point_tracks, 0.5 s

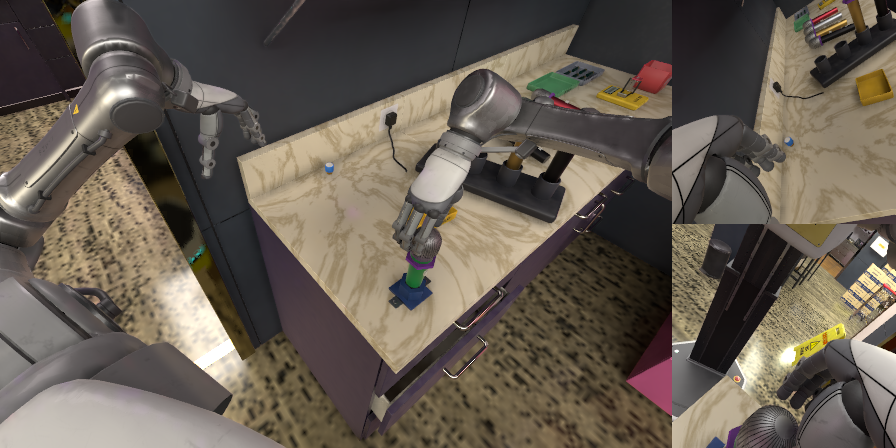R 165 18 591, 1 68 73, -69 53 -49, 67, tips 12 10 134, 25 93 136, 6 93 135, -11 94 131. L -178 -122 580, 0 68 73, -52 62 -58, 104, tips 9 10 133, 25 -112 135, 6 -113 135, -11 -113 131. Base. Camera 640, 0 -68 -73
0: (442.2, 181.3, 0.504)
1: (439.5, 220.1, 0.613)
2: (412.9, 246.6, 0.570)
3: (0.012, 0.010, 0.134)
4: (0.025, 0.093, 0.136)
5: (0.006, 0.093, 0.135)
6: (-0.011, 0.094, 0.131)
10: (216.1, 87.2, 0.493)
11: (208.0, 172.6, 0.545)
12: (257.3, 137.5, 0.616)
13: (0.009, 0.010, 0.133)
14: (0.025, -0.112, 0.135)
15: (0.006, -0.113, 0.135)
16: (-0.011, -0.113, 0.131)
base: (0.000, 0.000, 0.000)

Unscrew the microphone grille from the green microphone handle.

0: (440.2, 188.9, 0.514)
1: (448.1, 236.9, 0.605)
2: (401.5, 239.8, 0.600)
3: (0.011, 0.009, 0.134)
5: (0.006, 0.092, 0.135)
10: (216.3, 87.2, 0.493)
11: (208.1, 172.6, 0.545)
12: (257.4, 137.5, 0.616)
